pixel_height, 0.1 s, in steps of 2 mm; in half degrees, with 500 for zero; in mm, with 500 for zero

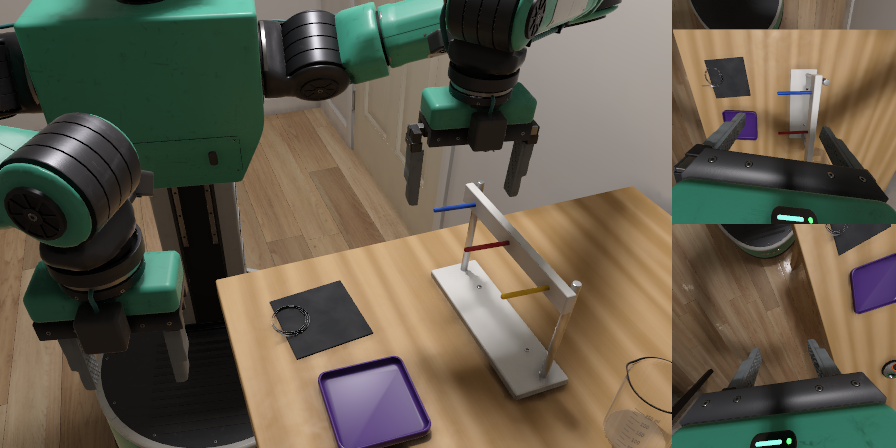R -179 432 326, 0 100 0, 99 0 12, 69. L 150 390 553, 0 100 0, 99 0 15, 110. Camera 1403, 0 63 78, 100 0 0

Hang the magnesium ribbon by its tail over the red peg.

R150360482500515500460 L462187506500500500500
